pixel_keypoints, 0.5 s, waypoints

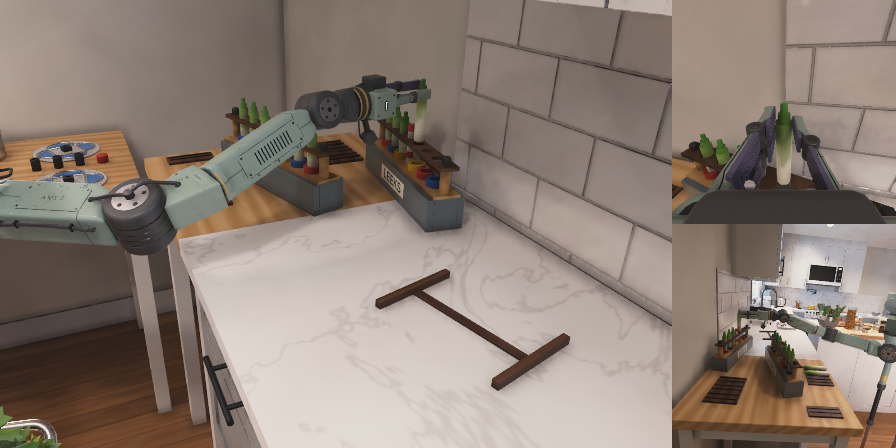R 166 -267 1161, 80 -26 54, 59 36 -72, 21. Base. Camera 512, 1 -90 -44

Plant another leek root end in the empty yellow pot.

R534344514573328511585333516 B500500500
